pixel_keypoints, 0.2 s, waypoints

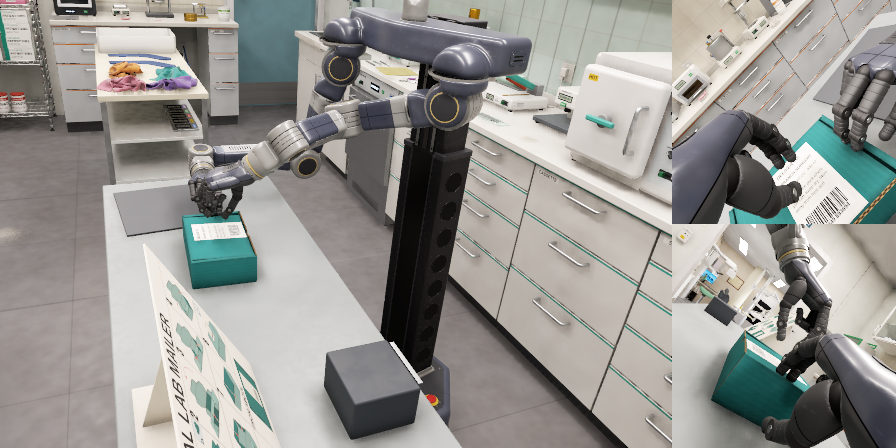R -296 -21 1330, 15 94 -30, 25 -33 -91, 47, tips 15 17 125, 24 79 125, 6 80 126, -9 40 66, -22 39 59. L -263 -28 1212, -27 85 46, 96 23 13, 20, tips 15 -29 125, 24 -64 125, 6 -65 126, -10 -41 66, -21 -39 60. Base. Camera 1519, 7 -89 -46

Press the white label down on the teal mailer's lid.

R375425503378498499379486508t500501500i500497500m500496500r500500500l500500500 L373412498380488496363485500t500500500r500500500l500500500 B500500500
